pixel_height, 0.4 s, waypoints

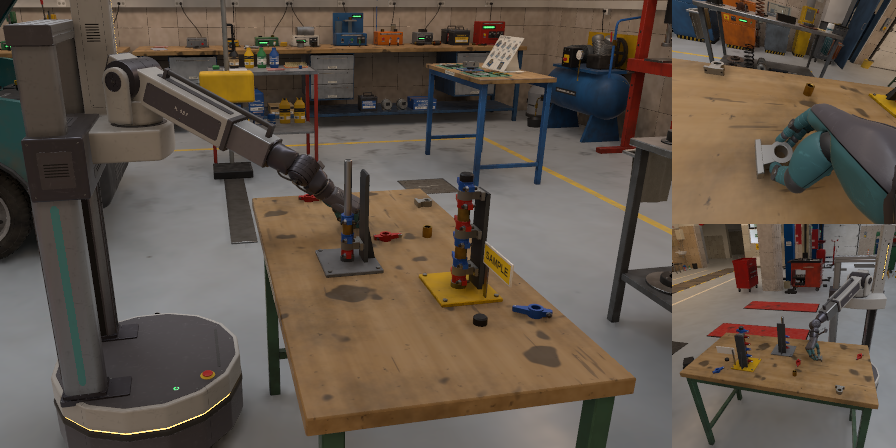R 47 618 1713, 12 90 41, 96 0 -27, 27, tips 14 27 121, 24 68 123, 6 69 122, -8 30 73, -17 31 65. Base. Camera 637, 0 34 94, 100 0 0

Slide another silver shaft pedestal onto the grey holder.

R349204080500516500485t502516495i498490498m500494498r500498494l501500495 B500500500
